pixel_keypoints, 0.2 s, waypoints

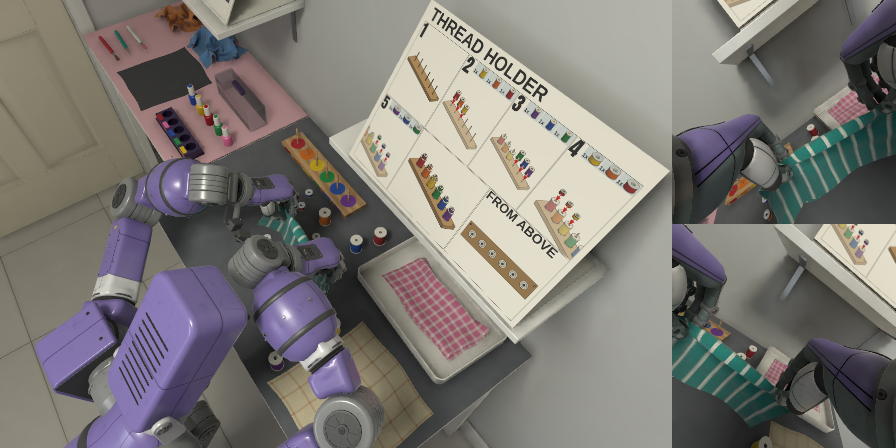R -26 94 1018, 13 49 86, 85 -51 16, 0, tips 15 42 123, 20 55 125, 4 54 124, -13 52 121. L -111 -19 1095, 13 49 86, -85 51 -16, 0, tips 16 -41 123, 21 -55 125, 4 -55 124, -13 -51 122. Base. Camera 1081, 0 -56 -83

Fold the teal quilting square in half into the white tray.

R476527500t500505498i500496499m500500500r500501500 L435440500t501493497i500504498m500501500r500499500 B500500500
